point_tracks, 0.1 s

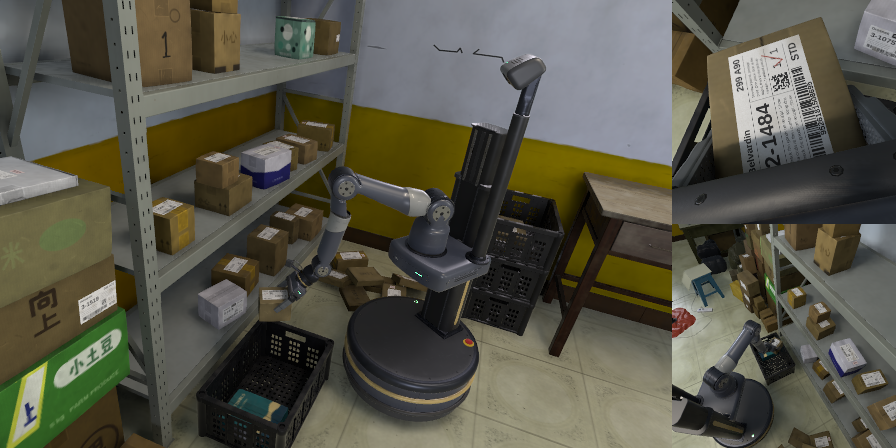R -227 292 1658, -78 61 16, -18 -47 86, 101. Camera 1517, 12 -88 -45
0: (299.6, 280.7, 1.638)
1: (276.7, 309.2, 1.605)
2: (274.7, 289.6, 1.710)

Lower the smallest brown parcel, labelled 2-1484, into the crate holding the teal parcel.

0: (299.3, 284.7, 1.646)
1: (276.6, 312.9, 1.614)
2: (274.6, 293.5, 1.717)
